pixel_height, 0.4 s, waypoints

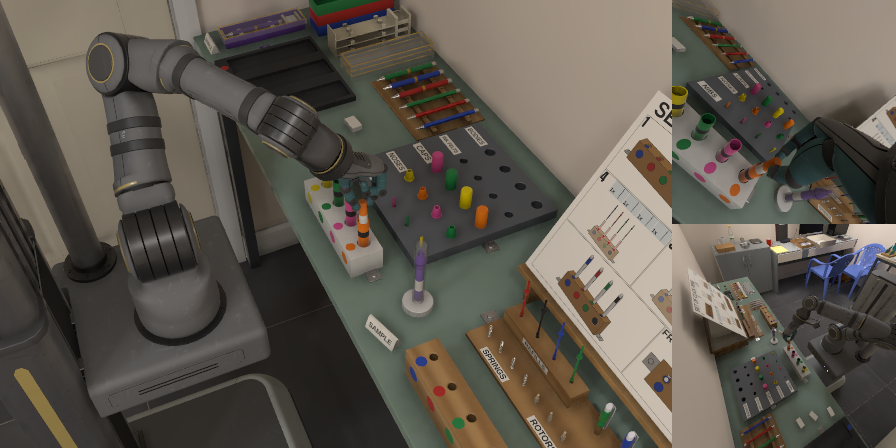R 12 757 768, 0 100 0, 92 0 38, 3, tips 13 28 105, 14 49 105, 6 37 57. Base. Camera 872, -3 72 69, 100 4 0

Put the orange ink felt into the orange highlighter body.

R363215085500501500497t501504498i500495499m500500501 B500500499
